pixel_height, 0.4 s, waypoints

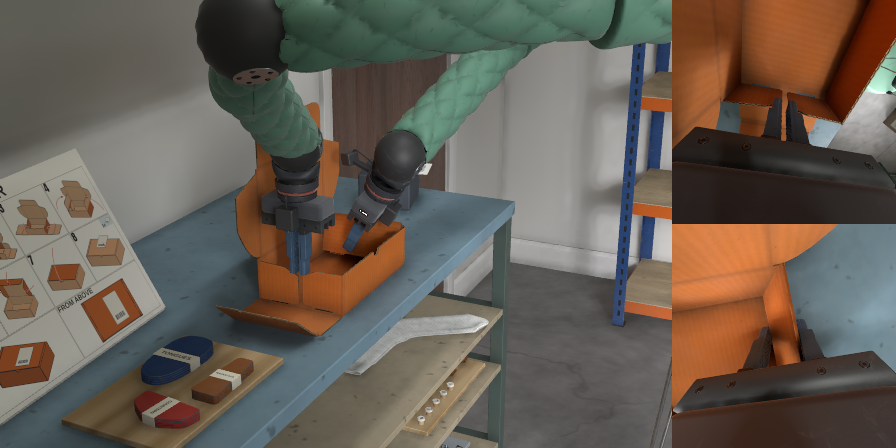R 19 684 1764, -37 85 36, 46 -17 87, 36. L -75 650 1558, 0 100 0, 88 1 -47, 8. Base. Camera 724, -1 35 94, 100 2 0

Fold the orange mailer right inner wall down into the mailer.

R357240033487500507472 L299266071500500500501 B500500500
